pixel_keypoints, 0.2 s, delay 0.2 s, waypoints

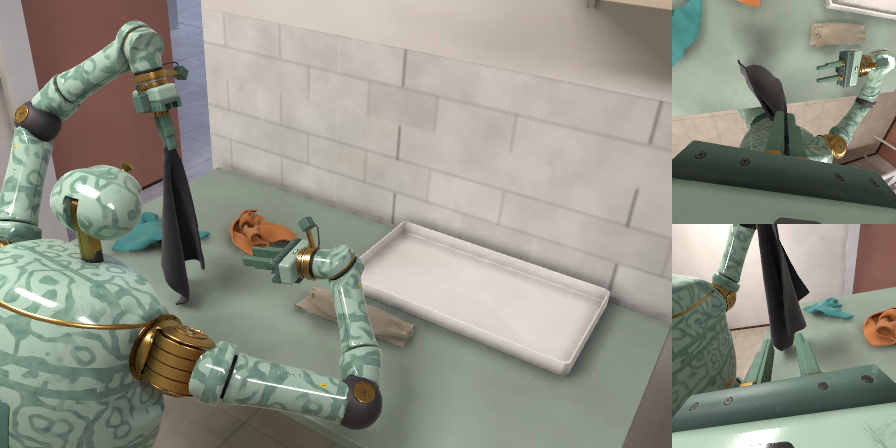R -177 69 1472, -91 -8 41, 40 -45 80, 30. L -349 -169 1445, 22 93 30, 66 9 -75, 3. Base. Camera 972, 2 -87 -50

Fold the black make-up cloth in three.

R466556498411554500424537499 L314294501335377497332376503 B500501500
